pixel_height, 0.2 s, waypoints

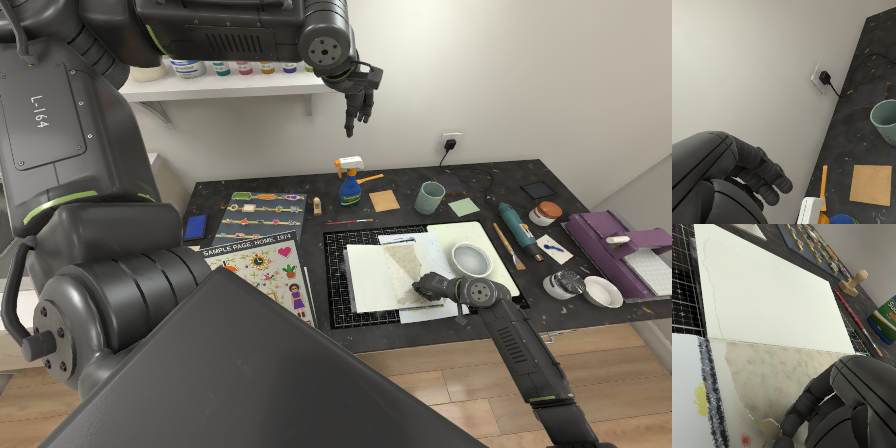R 263 687 222, -4 100 0, -74 -3 67, 0, tips 14 35 89, 16 47 91, 6 37 53, -8 34 48, -18 34 44. L 44 262 444, 0 100 0, -52 0 -85, 49, tips 13 -9 105, 18 -71 106, 3 -70 105, -10 -71 102, -23 -73 92. Base. Head 31 54. Camera 694, 0 81 58, 100 0 0

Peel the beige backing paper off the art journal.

R421294008t501504498i501495497m500500500r499501499l500501499 L356123433500500500501t500501500i500500500m500500500r500500500l500500500 B500500500 E500500
